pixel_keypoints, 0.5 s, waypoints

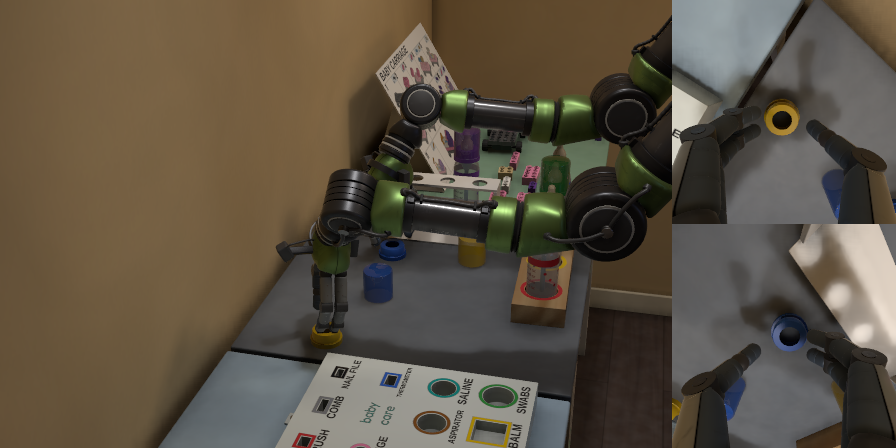R 99 16 1700, 3 90 43, 80 -28 53, 50, tips 0 -35 146, 12 33 147, -12 33 147. L -20 139 1463, -10 90 43, -23 -45 87, 50, tips 0 34 145, 12 -33 146, -12 -33 147. Base. Camera 831, -5 -89 -45

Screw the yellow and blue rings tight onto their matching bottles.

R554440510541537511568520509t500500499i500500500m500501500 L496550511485632511494669508t500500500i500500500m500499500 B500500500
